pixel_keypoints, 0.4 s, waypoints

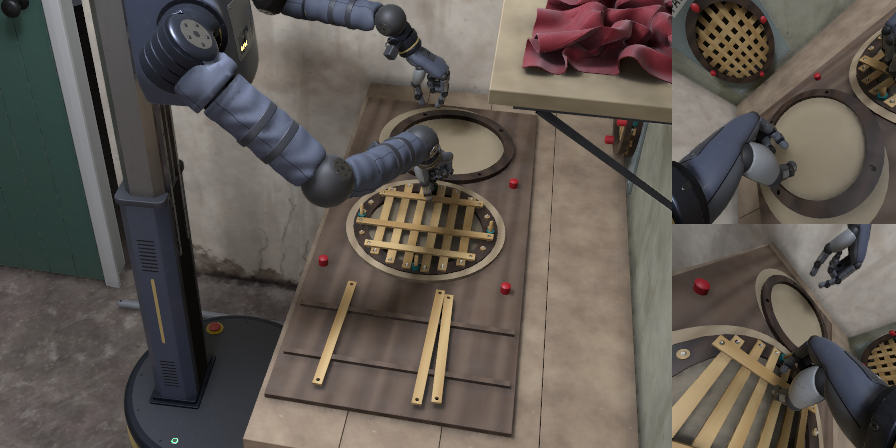R 209 -75 2036, 16 78 60, 22 -62 75, 11, tips 15 28 124, 15 65 126, 6 43 72, -10 40 64, -21 39 58. L 225 -292 2186, 1 77 64, -98 -13 17, 12, tips 15 -28 124, 15 -66 126, 6 -44 74, -10 -40 66, -21 -39 60. Base. Camera 1285, -1 -77 -63

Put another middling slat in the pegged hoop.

R582373477584450476589436478t500500500i500499500m500501502r500500502l500500501 L595250500584316500600318500t500500500i500500500m500500500r500500499l501500499 B500500500
